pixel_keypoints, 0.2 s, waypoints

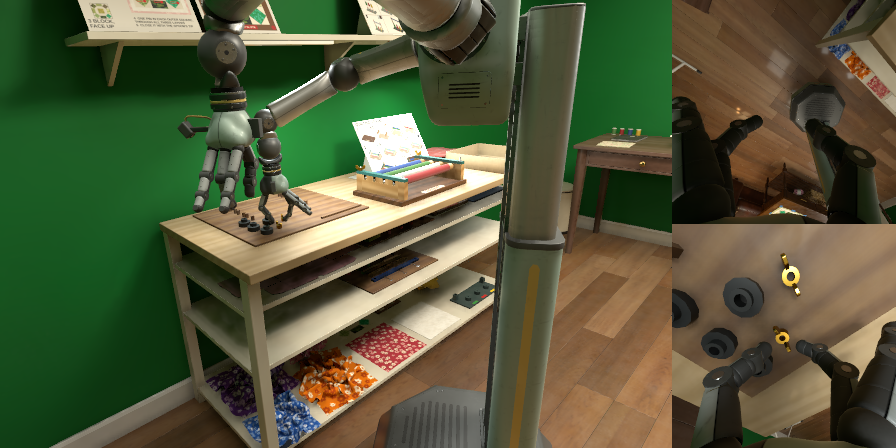R -190 -22 1430, 9 94 33, 99 -12 7, 27, tips 0 -23 145, 23 102 129, 0 22 147, -23 103 129. L -170 -53 770, 5 94 34, 26 -34 90, 50, tips 0 35 145, 23 -98 133, 0 -33 147, -23 -99 133. Base. Camera 503, -5 -94 -34

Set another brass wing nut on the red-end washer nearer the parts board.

R437438501t500500500i500500500m500500500r500500500 L396352500413447500395463500t500500500i500496497m500500500r500496497 B500500500
